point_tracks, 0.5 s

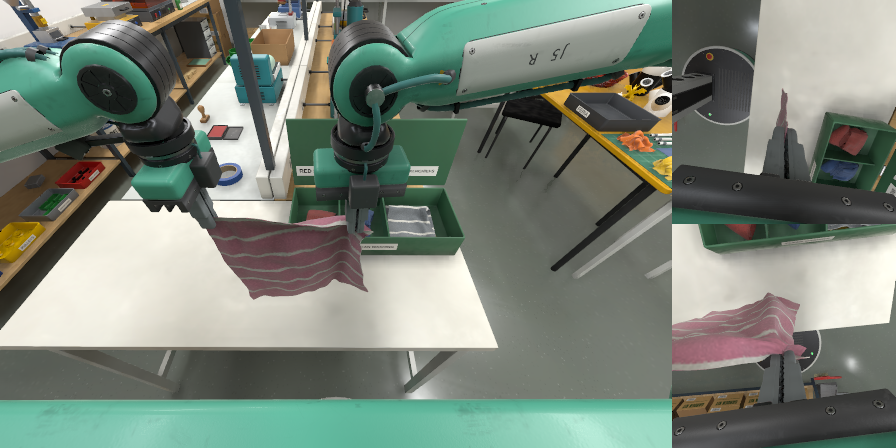R 30 0 393, 0 66 75, 100 -6 4, 2. L -201 -8 403, -1 65 76, 1 -76 65, 2. Base. Head 0 49. Camera 635, 0 -66 -75
0: (359.8, 155.8, 0.303)
1: (347.2, 223.1, 0.393)
2: (361.7, 222.3, 0.394)
10: (170.0, 152.0, 0.312)
11: (209.2, 212.6, 0.410)
12: (204.6, 223.0, 0.396)
base: (0.000, 0.000, 0.000)
head: (-0.001, 0.849)

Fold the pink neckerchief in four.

0: (358.6, 155.9, 0.302)
1: (345.2, 223.3, 0.392)
2: (361.8, 222.3, 0.393)
10: (168.4, 152.2, 0.311)
11: (208.0, 213.3, 0.409)
12: (203.7, 222.8, 0.396)
base: (0.003, 0.144, -0.006)
